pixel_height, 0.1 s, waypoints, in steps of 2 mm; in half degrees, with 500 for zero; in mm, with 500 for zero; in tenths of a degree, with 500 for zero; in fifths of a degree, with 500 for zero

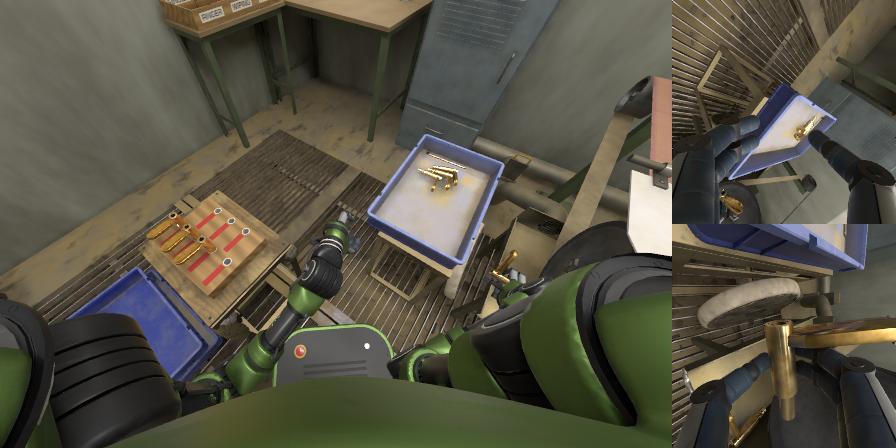R 548 717 233, 44 63 64, 39 -77 50, 21, tips 0 -21 146, 12 17 145, -12 17 146. L 51 604 352, 41 69 59, -12 -61 79, 51, tips 0 35 145, 12 -34 146, -12 -33 147. Base. Head -4 58. Camera 1284, 0 85 53, 100 0 0

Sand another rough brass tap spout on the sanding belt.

R502271293497484491485t500517494i500487495m500490496 L349229338506497508501t500500500i500500500m500500500 B500500500 E495499
